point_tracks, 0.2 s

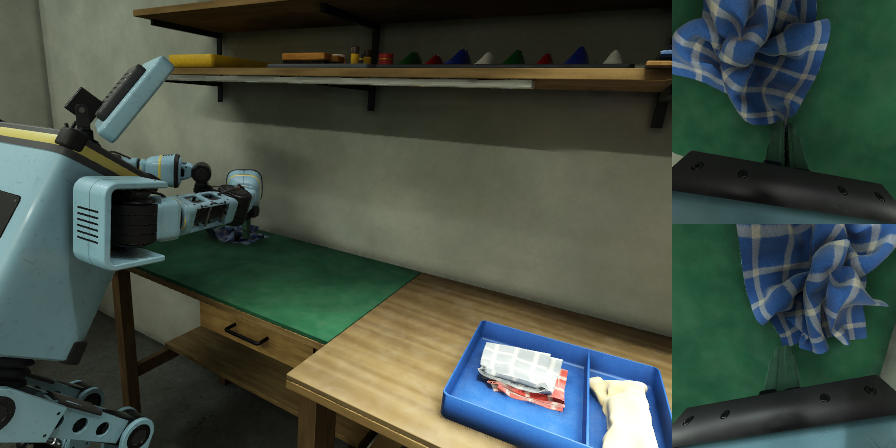R -328 40 1575, -6 94 34, 37 -29 88, 0. L -489 10 1634, 0 95 31, -38 28 -88, 2. Base. Camera 513, 5 -96 -27
0: (244.8, 202.5, 1.534)
1: (243.7, 234.7, 1.566)
2: (246.7, 233.0, 1.583)
10: (202.9, 195.0, 1.597)
11: (204.0, 226.6, 1.624)
12: (207.8, 224.9, 1.644)
base: (0.000, 0.000, 0.000)

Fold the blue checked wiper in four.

0: (246.3, 205.0, 1.544)
1: (244.8, 237.2, 1.573)
2: (247.9, 235.6, 1.591)
10: (202.9, 195.1, 1.597)
11: (204.0, 226.7, 1.625)
12: (207.7, 225.1, 1.644)
